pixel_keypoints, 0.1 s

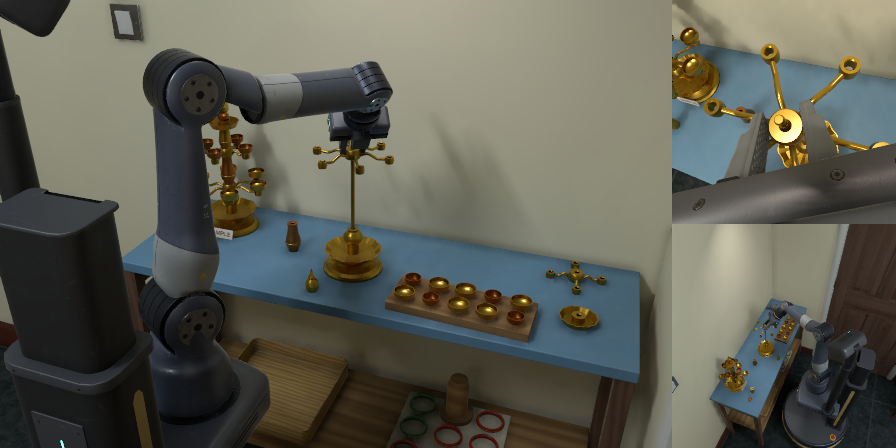R 34 -156 1374, -9 35 93, 99 -8 13, 30. Base. Camera 774, -1 -89 -46

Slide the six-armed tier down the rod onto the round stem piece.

R523378518511419518521418515 B500500500
